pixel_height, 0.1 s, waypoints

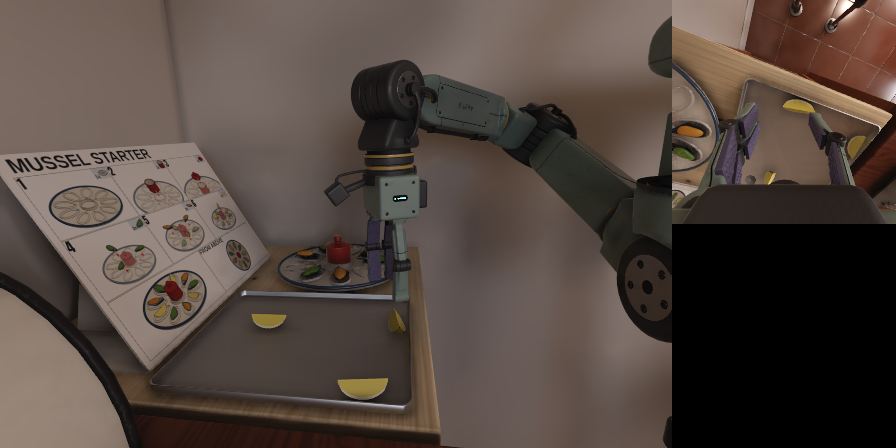R 67 201 483, 0 100 0, 18 0 -98, 64. Base. Camera 270, -1 24 97, 100 5 0

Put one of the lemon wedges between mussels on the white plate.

R393294054499504500500 B500500500
